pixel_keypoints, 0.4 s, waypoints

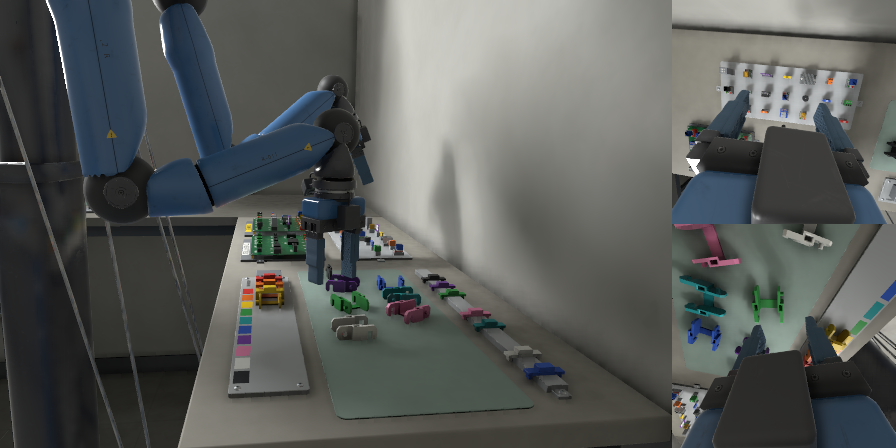R -5 79 827, -2 99 17, -76 9 -64, 59. L 73 -129 1308, 36 87 33, 7 33 -94, 94. Base. Camera 278, 2 -98 -17

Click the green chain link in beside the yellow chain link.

R513476505532580497490589513 L511359500 B500500500
